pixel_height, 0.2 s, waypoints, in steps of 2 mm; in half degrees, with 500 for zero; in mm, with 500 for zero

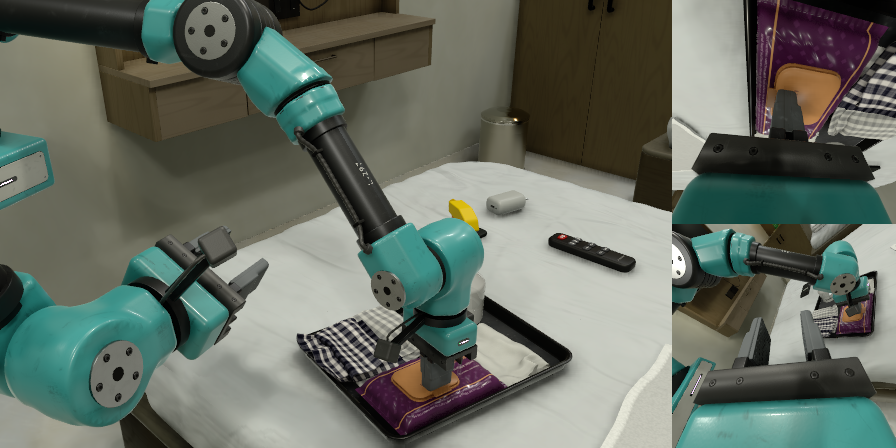R -107 334 607, 51 0 86, 75 50 -44, 40. L 126 616 783, 0 100 0, -53 0 85, 0. Camera 1170, -1 44 90, 100 2 0

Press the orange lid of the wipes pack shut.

R233260418 L436376277500500500500
